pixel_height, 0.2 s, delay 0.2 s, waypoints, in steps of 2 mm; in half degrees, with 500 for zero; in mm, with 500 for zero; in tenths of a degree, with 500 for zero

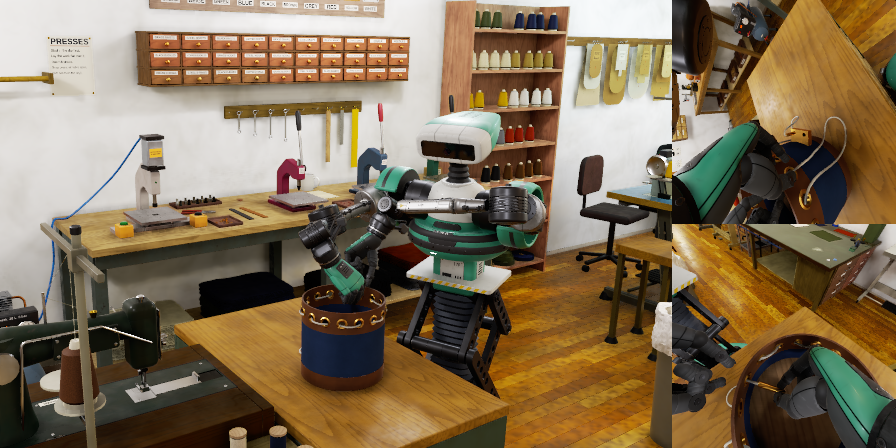R 51 666 1764, -1 88 48, 85 26 -46, 0, tips 14 37 124, 16 56 126, 6 45 63, -10 42 56, -22 42 51. L 85 652 1851, 2 81 -58, 82 -34 -45, 5, tips 15 -32 124, 16 -61 125, 6 -43 74, -10 -40 66, -22 -39 59. Base. Camera 1708, 0 25 97, 100 -2 0

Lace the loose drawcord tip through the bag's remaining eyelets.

R347298524500501500500t501512496i502487495m500500500r500500500l500500500 L361282528500500500503t500502500i500498500m500500500r500501499l501500499 B500500500
